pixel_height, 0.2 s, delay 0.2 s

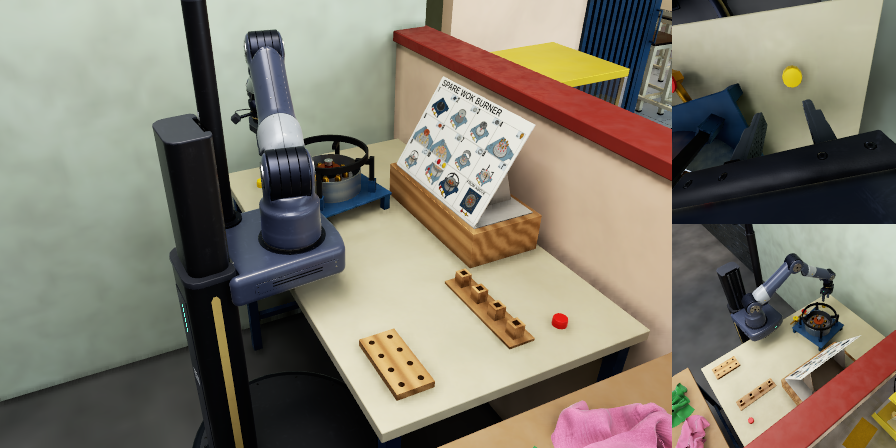R -248 846 1803, 2 100 -2, -55 2 83, 48. Base. Camera 965, -1 53 85, 100 2 0

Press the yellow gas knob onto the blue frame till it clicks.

R261169059501501501502 B500500500
